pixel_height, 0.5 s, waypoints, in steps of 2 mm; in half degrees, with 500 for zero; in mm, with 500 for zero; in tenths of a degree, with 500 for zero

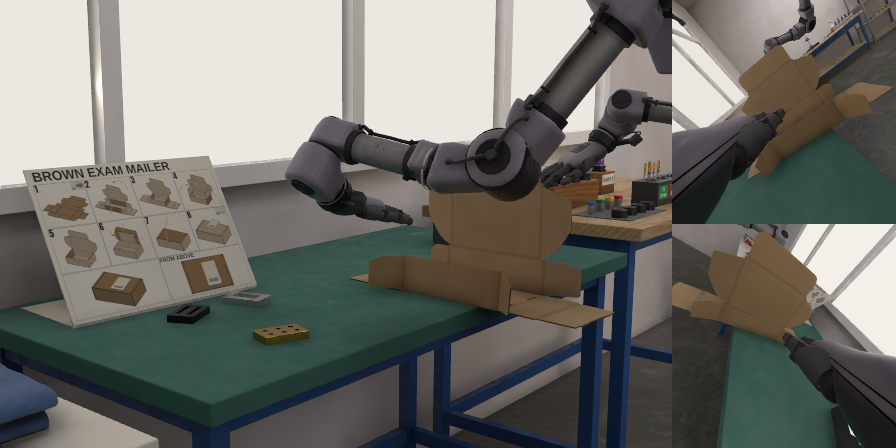R 541 269 1969, -7 100 -2, -96 -7 -26, 29, tips 55 104 74, 30 143 97, 5 154 102, -20 144 98, -44 122 85. L 69 304 1549, 17 96 21, -61 27 -75, 29, tips 55 -104 74, 30 -143 97, 5 -154 102, -20 -145 98, -44 -122 85. Base. Camera 1221, 0 16 99, 100 0 0

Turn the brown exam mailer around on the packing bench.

R574200476500500500501t500500500i500499501m500500500r500500500l500500501 L374252458500500500499t500500500i500501501m500500500r500500500l500501501 B507472500
